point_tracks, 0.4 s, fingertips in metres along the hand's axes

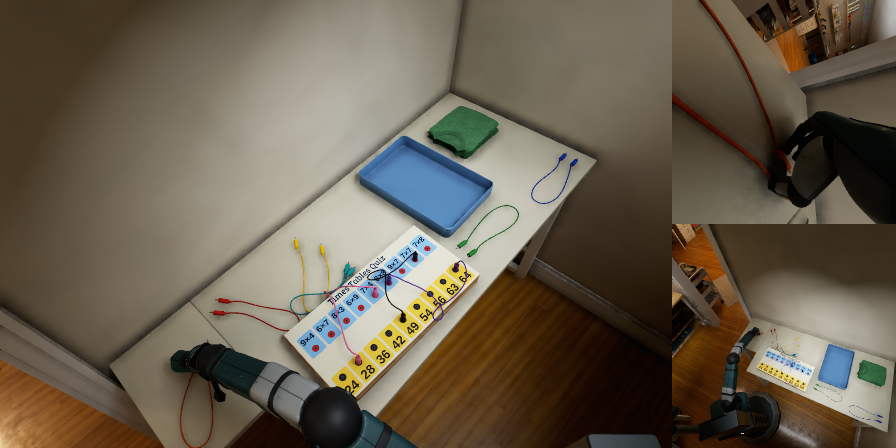R -365 356 1150, 6 17 98, -100 6 5, 5, tips 18 32 106, 18 61 108, 6 43 74. Base. Camera 1098, -8 -61 -79
0: (178.5, 364.5, 1.032)
1: (201.9, 357.3, 1.150)
2: (192.6, 357.7, 1.151)
3 thumb: (0.018, 0.032, 0.106)
4 index: (0.018, 0.061, 0.108)
5 middle: (0.006, 0.043, 0.074)
base: (0.000, 0.000, 0.000)

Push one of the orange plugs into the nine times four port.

0: (184.4, 375.3, 1.033)
1: (200.7, 356.0, 1.153)
2: (192.9, 357.6, 1.152)
3 thumb: (0.018, 0.038, 0.107)
4 index: (0.018, 0.056, 0.108)
5 middle: (0.006, 0.044, 0.075)
